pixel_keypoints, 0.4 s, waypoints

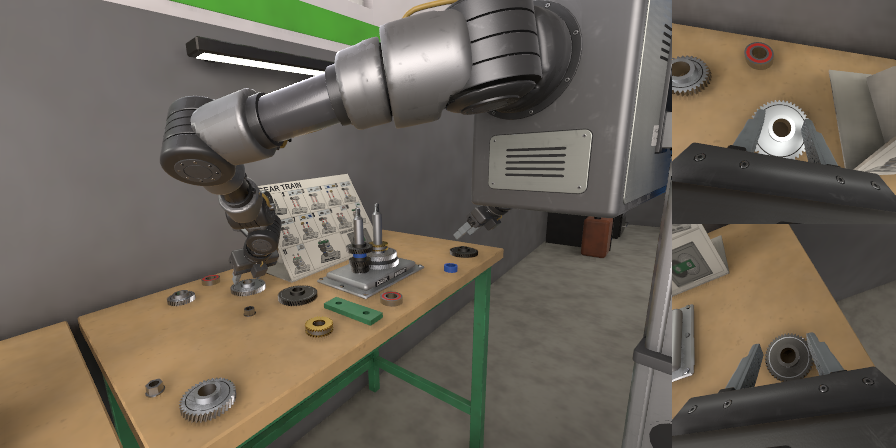R 417 28 1083, -38 59 72, 80 -18 57, 62. L -241 143 908, -38 59 71, 80 -17 57, 51. Base. Camera 358, -6 -97 -22

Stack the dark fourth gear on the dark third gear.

R653477500619515499634508500 L420547502424577501399587502 B500500500
